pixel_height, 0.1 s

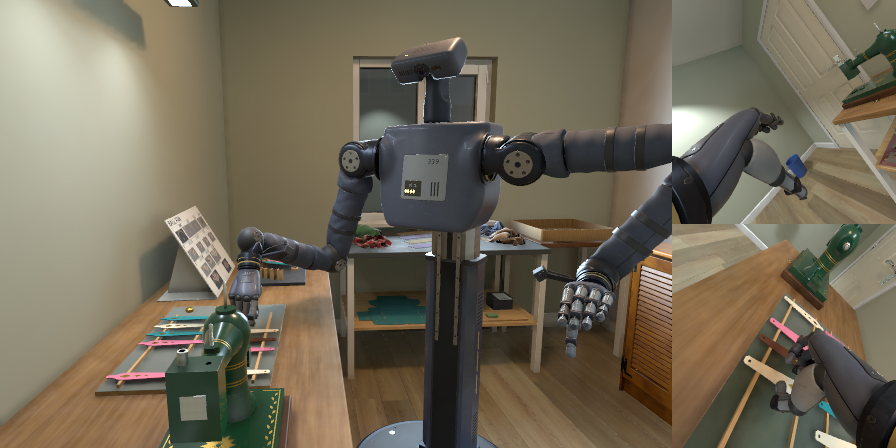R -214 419 1040, 0 100 1, 5 1 -100, 18, tips 17 24 106, 17 70 108, 7 44 74, -10 40 66, -22 39 59. L 394 306 690, -43 70 -57, 42 72 56, 96, tips 15 12 123, 21 -106 124, 4 -106 125, -13 -107 122, -28 -104 102. Base. Camera 459, 0 16 99, 100 1 0

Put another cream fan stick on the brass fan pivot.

R253325035500500500501t500499500i500500500m500500500r500500500l500500500 B500500500
